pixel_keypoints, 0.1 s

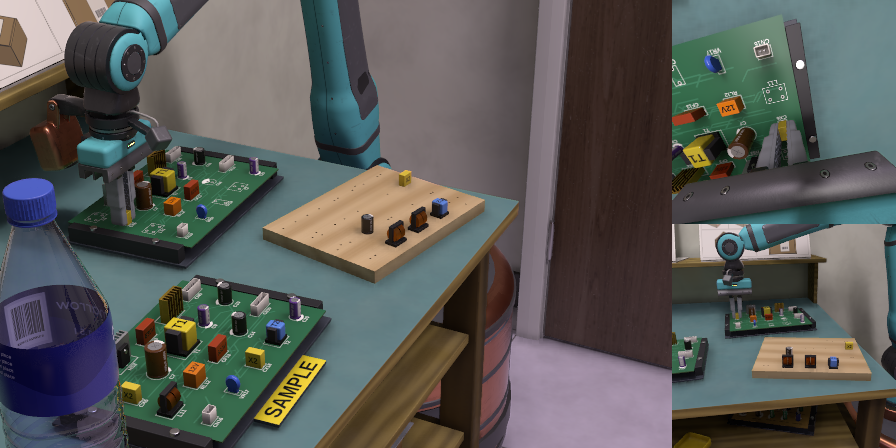R -292 -15 1536, 1 89 46, -40 43 -81, 10. Camera 1582, -2 -89 -46

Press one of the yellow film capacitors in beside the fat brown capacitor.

R279362500296473504279493496
